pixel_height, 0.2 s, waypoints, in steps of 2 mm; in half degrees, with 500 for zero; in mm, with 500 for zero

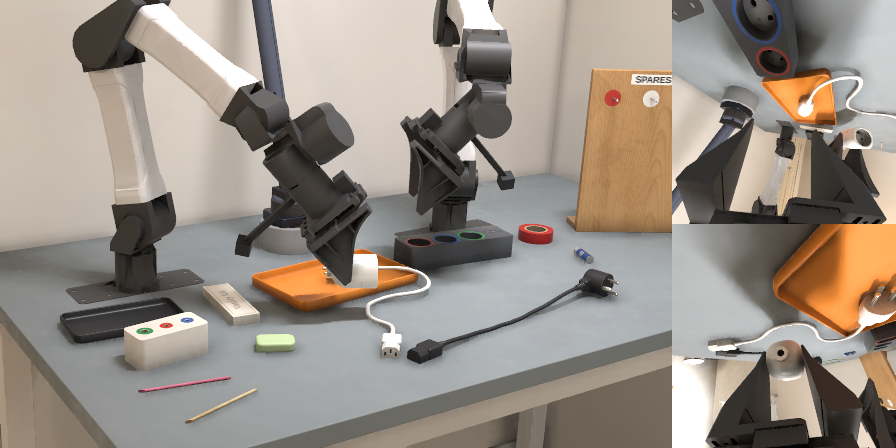R 26 499 1364, 65 76 5, -6 -1 100, 43. L 148 443 1555, -68 73 1, 9 10 -99, 75. Camera 1347, 1 30 95, 100 -4 0

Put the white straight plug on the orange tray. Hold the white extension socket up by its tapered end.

R342271424500500500495 L419198452500500500500
